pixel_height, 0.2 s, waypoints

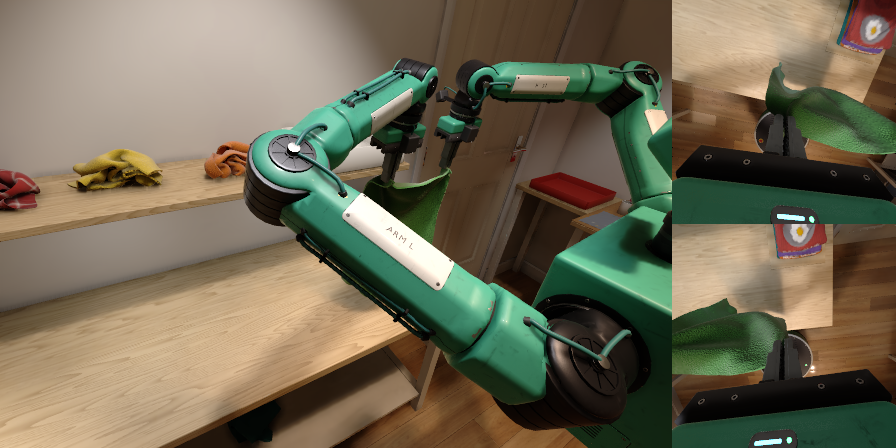R 305 288 836, -7 99 11, 83 -1 56, 3. L 138 287 721, -7 99 11, 83 0 56, 4. Base. Camera 757, 3 51 86, 100 -7 0

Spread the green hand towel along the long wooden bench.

R445162469501500501497 L387175470500500500496 B493557501
